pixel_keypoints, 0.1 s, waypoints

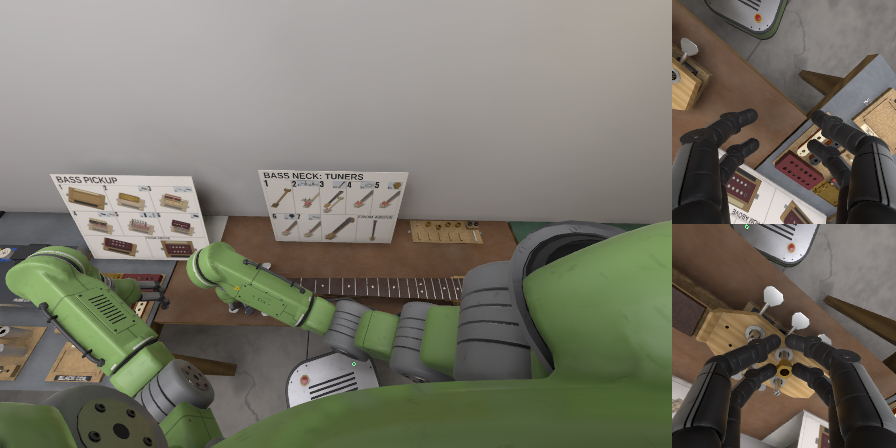R -256 205 704, -5 49 87, -78 52 -34, 3, tips 19 -10 144, 18 9 144, -18 16 146, -18 -16 146. L -492 222 632, 0 54 84, -78 53 -34, 55, tips 19 36 147, 18 -36 147, -18 -36 147, -18 35 147. Base. Head -16 57. Camera 786, 0 -54 -84

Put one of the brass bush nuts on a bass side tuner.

R399587506417599508407609503i500500499m500492497r500507497 L276605500298638502325613498i500500500m500501499r500500499 B501500500
